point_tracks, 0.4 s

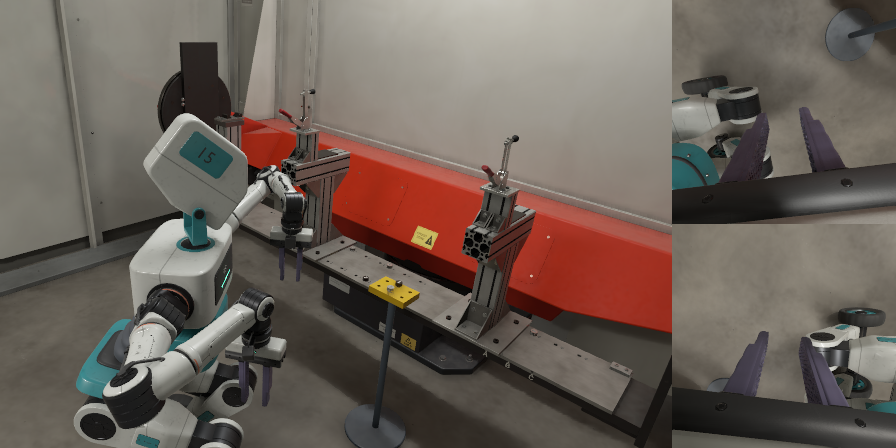R -190 409 1186, -7 91 40, -98 -14 15, 40. L -149 170 1631, -7 91 41, 100 7 1, 40. Base. Camera 1043, 7 -91 -41
0: (254.9, 355.2, 1.138)
1: (266.5, 398.6, 1.182)
2: (242.5, 393.7, 1.190)
10: (290.4, 242.1, 1.583)
11: (298.4, 275.9, 1.631)
12: (280.1, 274.6, 1.631)
base: (0.000, 0.000, 0.000)

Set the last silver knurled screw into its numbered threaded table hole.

0: (254.9, 355.5, 1.137)
1: (266.6, 398.9, 1.181)
2: (242.5, 394.0, 1.190)
10: (290.7, 242.2, 1.582)
11: (298.6, 276.0, 1.631)
12: (280.3, 274.6, 1.630)
base: (-0.041, -0.002, 0.072)
